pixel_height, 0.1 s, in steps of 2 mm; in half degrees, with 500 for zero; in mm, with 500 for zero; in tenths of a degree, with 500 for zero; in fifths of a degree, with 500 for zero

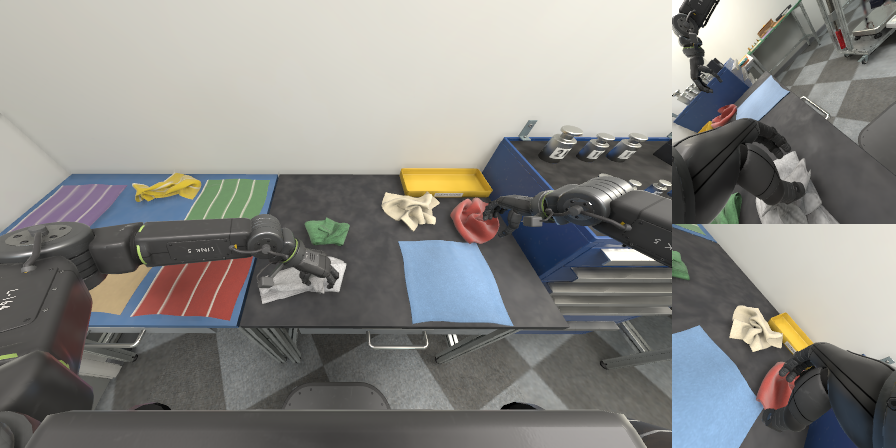R 407 444 366, 0 100 0, -18 0 98, 44, tips 13 11 104, 18 67 105, 3 68 105, -11 68 102, -23 70 92. L -44 531 249, 0 100 0, -100 0 3, 40, tips 13 -13 105, 20 -66 106, 5 -66 106, -8 -34 55, -18 -33 50. Base. Head 0 50. Camera 1396, 0 77 64, 100 0 0

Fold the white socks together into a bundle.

R494224476500500500501t500500500i500500500m500500500r500501500l500500500 L320284426500501500501t500500500i500500500m500500500r500500500l500500500 B500500500 E501500
